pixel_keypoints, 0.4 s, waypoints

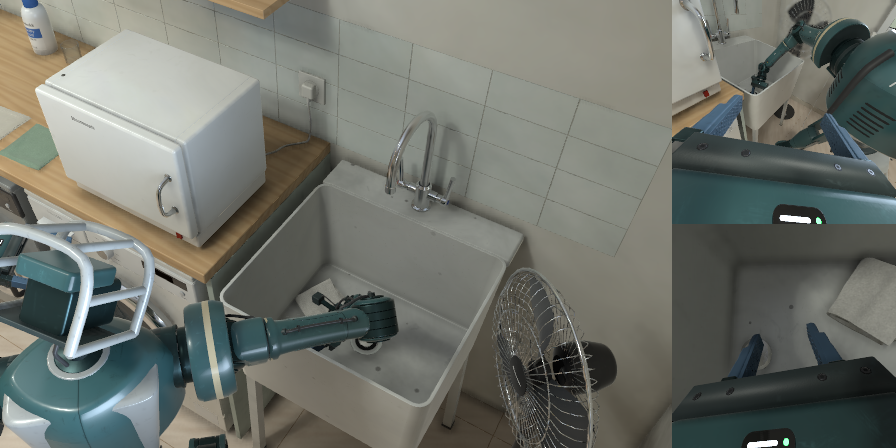R -53 306 1801, -51 47 72, 29 -70 66, 62. L -569 80 1374, 94 26 21, -6 76 -65, 110. Camera 1613, 2 -68 -73

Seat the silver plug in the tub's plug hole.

R502681485477734478478694481 L160534500
